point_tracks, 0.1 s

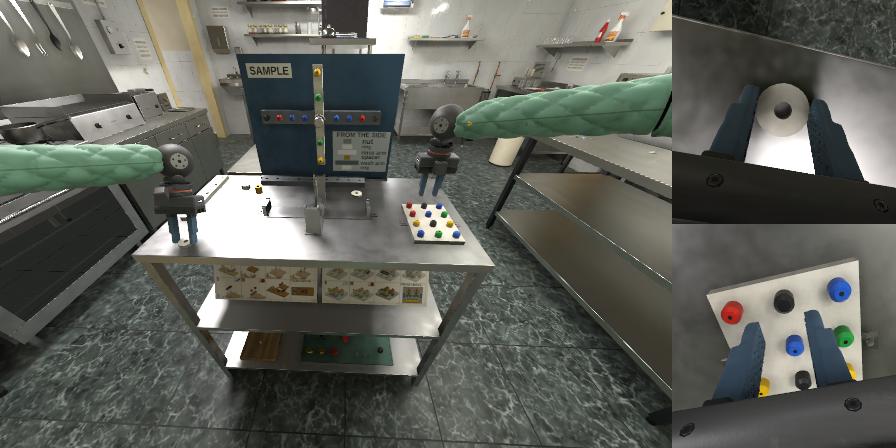R 297 -103 721, 0 80 60, 100 2 -3, 32. L -423 41 627, -2 98 21, -100 -2 3, 38. Camera 430, 0 -80 -60
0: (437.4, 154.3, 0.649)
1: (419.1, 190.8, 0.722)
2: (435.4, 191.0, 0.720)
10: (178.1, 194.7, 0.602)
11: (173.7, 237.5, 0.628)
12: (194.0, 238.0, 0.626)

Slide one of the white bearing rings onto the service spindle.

10: (178.9, 191.8, 0.599)
11: (176.1, 234.9, 0.625)
12: (193.1, 235.4, 0.624)
